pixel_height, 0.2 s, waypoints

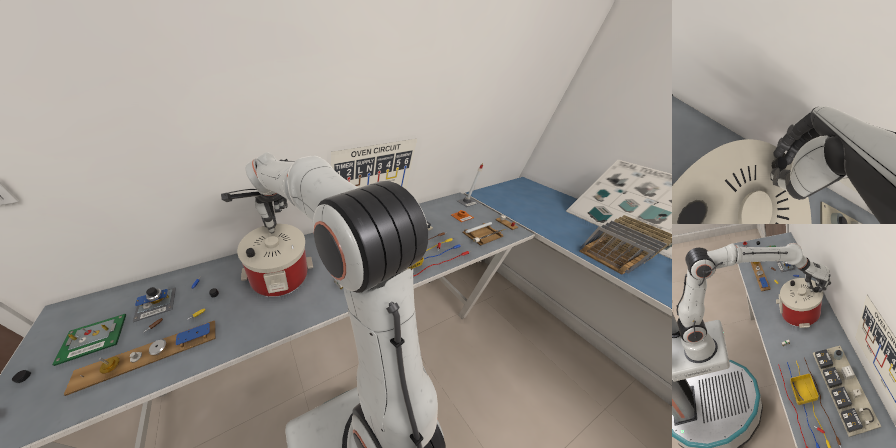R -239 506 647, 2 100 0, -35 1 94, 17, tips 22 46 176, 34 85 178, 8 85 178, -14 61 80, -31 60 72. Camera 682, 0 61 79, 100 0 0

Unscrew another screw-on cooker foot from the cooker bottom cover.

R270224175499477502485t500514496i498492498m501494498r500500500l501500500
